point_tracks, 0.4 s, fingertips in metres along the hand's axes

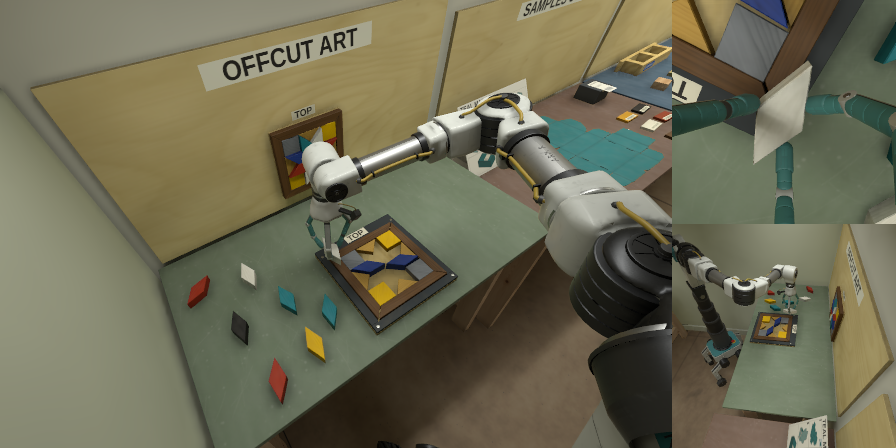R -17 69 892, 4 68 73, -85 41 -33, 41, tips 0 -29 200, 22 13 200, -23 14 200. Base. Camera 788, -5 -68 -73
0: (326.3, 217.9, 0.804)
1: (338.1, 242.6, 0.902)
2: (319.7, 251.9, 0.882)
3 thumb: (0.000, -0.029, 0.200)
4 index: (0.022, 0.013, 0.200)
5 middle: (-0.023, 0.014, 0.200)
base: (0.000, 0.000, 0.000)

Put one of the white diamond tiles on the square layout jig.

0: (368.3, 210.6, 0.822)
1: (374.4, 238.3, 0.912)
2: (359.4, 242.1, 0.905)
3 thumb: (0.000, -0.023, 0.198)
4 index: (0.019, 0.007, 0.199)
5 middle: (-0.019, 0.009, 0.199)
